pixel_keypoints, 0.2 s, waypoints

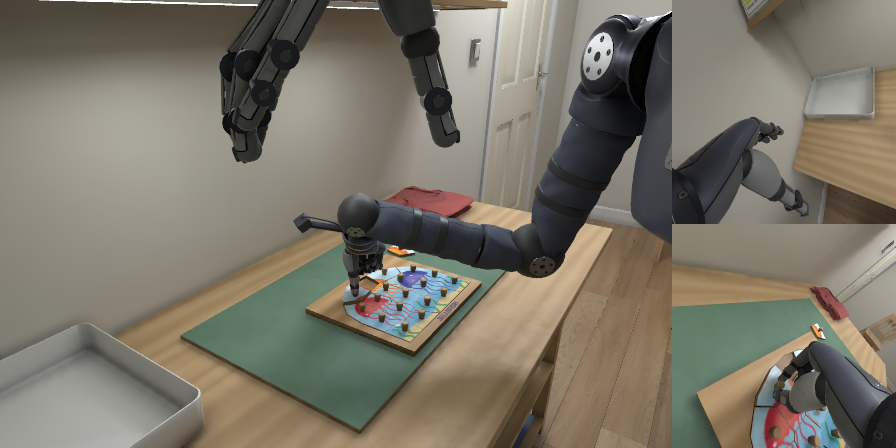R 40 126 1020, 1 93 37, 14 -37 92, 1, tips 15 35 125, 16 58 126, 7 44 67, -10 41 59, -21 40 54. L 8 -56 301, 1 93 37, 99 -5 10, 96, tips 15 12 123, 21 -106 124, 4 -106 125, -13 -107 122, -28 -104 102. Base. Camera 543, -1 -93 -37

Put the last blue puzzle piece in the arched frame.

R519514501518597503519593498t501507498i501493498m500500500r500500500l500500500 L513086500 B500500500
